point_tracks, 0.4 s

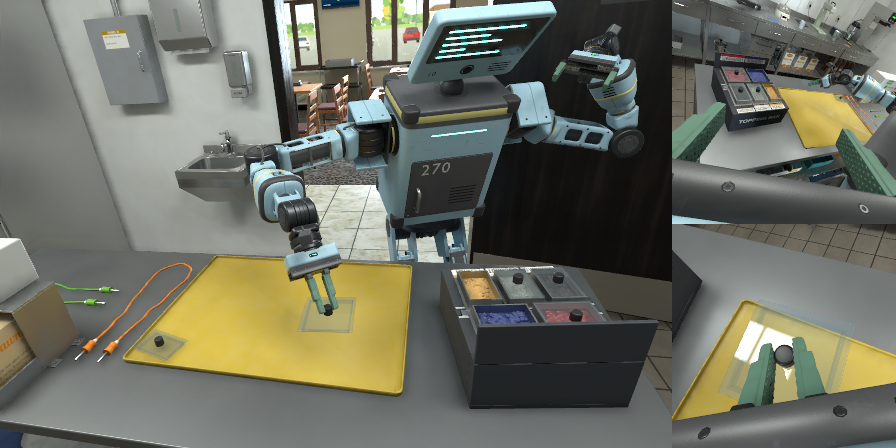R -18 169 813, 33 91 -25, -92 24 -33, 18. L 646 -379 1039, -60 63 -49, -79 -39 48, 110. Base. Camera 653, -7 -89 -44
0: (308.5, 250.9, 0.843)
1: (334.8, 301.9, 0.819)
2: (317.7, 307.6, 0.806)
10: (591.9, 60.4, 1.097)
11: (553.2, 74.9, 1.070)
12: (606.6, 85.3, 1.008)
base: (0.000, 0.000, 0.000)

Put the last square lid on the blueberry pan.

0: (352.2, 243.0, 0.810)
1: (380.2, 296.0, 0.786)
2: (366.8, 300.9, 0.775)
10: (591.9, 60.5, 1.097)
11: (553.2, 75.0, 1.070)
12: (606.5, 85.3, 1.008)
